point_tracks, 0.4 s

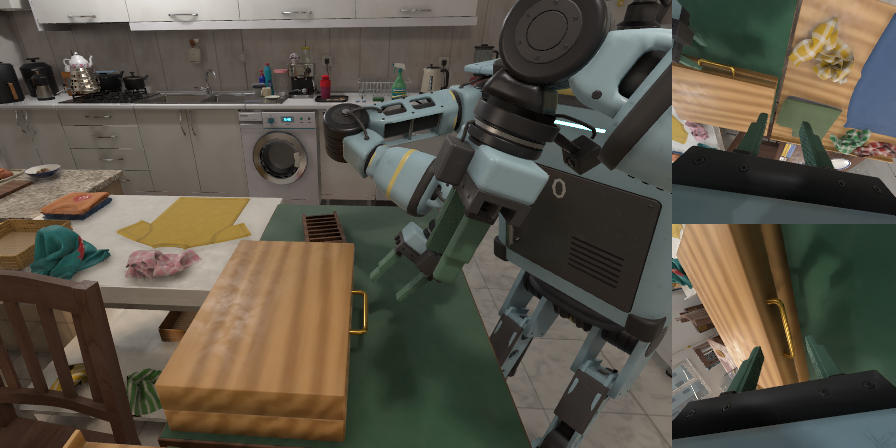R 103 118 726, -64 68 36, 76 60 24, 59. L 110 31 386, -29 83 47, -8 47 -88, 45. Base. Camera 1386, -1 -89 -46
0: (433.8, 242.9, 0.683)
1: (373.2, 272.0, 0.717)
2: (403.0, 294.9, 0.736)
10: (499.8, 145.3, 0.330)
11: (447.7, 271.8, 0.358)
12: (436.9, 237.5, 0.415)
base: (0.000, 0.000, 0.000)

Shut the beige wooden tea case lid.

0: (434.3, 215.6, 0.654)
1: (374.9, 255.6, 0.692)
2: (419.4, 278.1, 0.707)
10: (500.0, 145.7, 0.329)
11: (447.9, 272.3, 0.358)
12: (437.0, 237.9, 0.415)
